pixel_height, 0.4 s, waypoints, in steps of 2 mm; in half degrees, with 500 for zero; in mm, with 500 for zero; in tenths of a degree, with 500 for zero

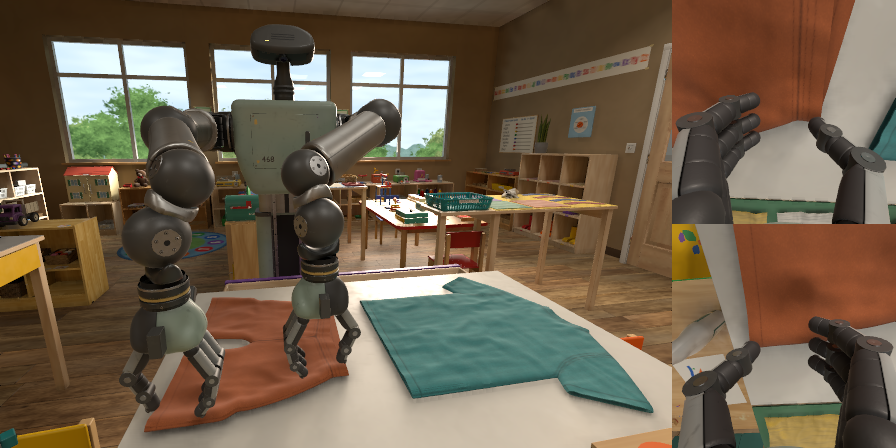R -222 342 392, -1 100 0, 98 0 19, 50, tips 0 -34 145, 23 33 147, 0 34 147, -23 33 147. L -25 346 488, 0 100 0, 98 0 19, 50, tips 0 35 145, 23 -33 147, 0 -33 147, -23 -33 147. Base. Camera 1167, 0 23 97, 100 0 0

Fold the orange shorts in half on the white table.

R178400409t500500500i500501500m500500500r500500500 L320359407500500500499t500500500i500500500m500500500r500500500 B500500500
